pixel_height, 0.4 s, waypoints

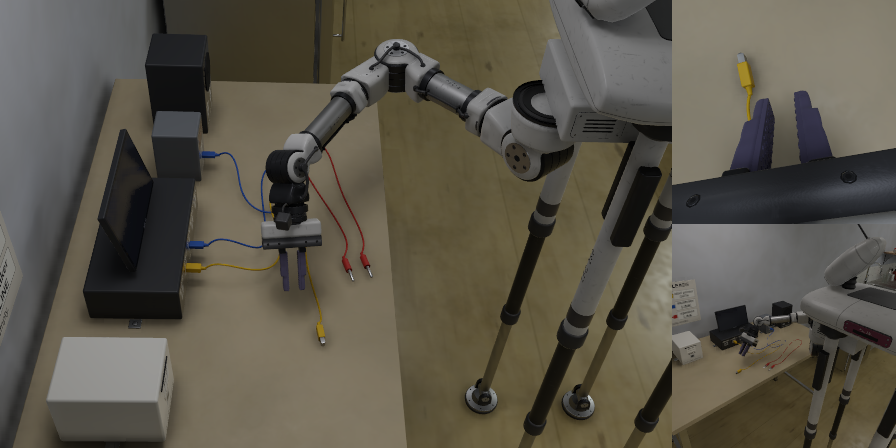R -26 1219 1022, 8 78 -62, -99 -1 -14, 19. Base. Camera 1304, 3 72 70, 100 -4 0

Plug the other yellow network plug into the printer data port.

R319307042501496508500
